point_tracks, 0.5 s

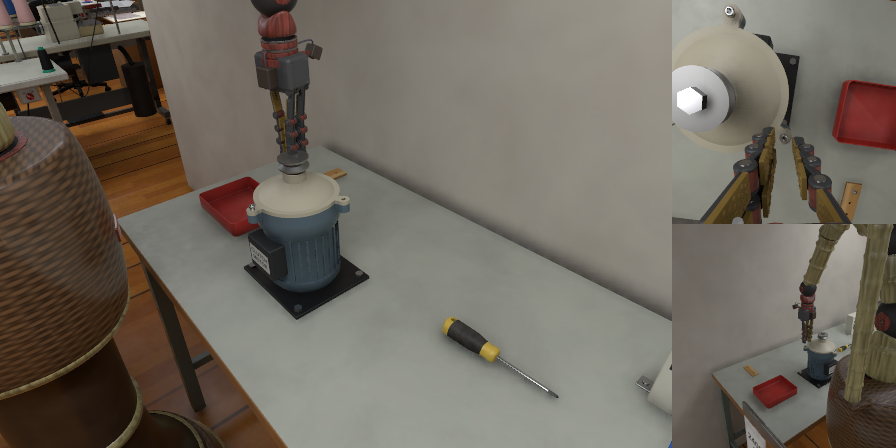R -89 -150 920, 4 83 55, -75 -34 57, 19. Base. Camera 623, -5 -83 -55
0: (282.9, 85.1, 0.854)
1: (296.4, 148.6, 0.908)
2: (282.5, 143.8, 0.931)
base: (0.000, 0.000, 0.000)

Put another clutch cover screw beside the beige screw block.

0: (283.3, 90.7, 0.859)
1: (296.6, 153.5, 0.914)
2: (282.8, 148.6, 0.936)
